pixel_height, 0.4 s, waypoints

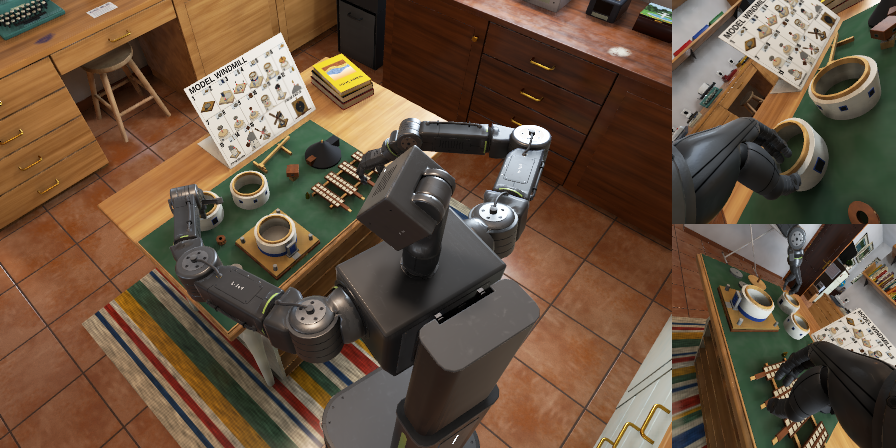R 67 1064 966, 0 100 0, -99 0 16, 23, tips 12 21 105, 20 57 106, 5 58 106, -8 34 55, -18 33 49. L -438 1132 917, 0 100 1, 28 1 -96, 23, tips 13 -22 104, 18 -56 105, 3 -57 105, -11 -60 102, -23 -62 92. Base. Camera 1226, -3 80 60, 100 3 0

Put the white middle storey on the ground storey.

R371179162500500500499t500500500i500500500m500499500r500500499l500500500 L204215072500501500506t499503500i500497500m500497500r500500500l500500500 B500500499
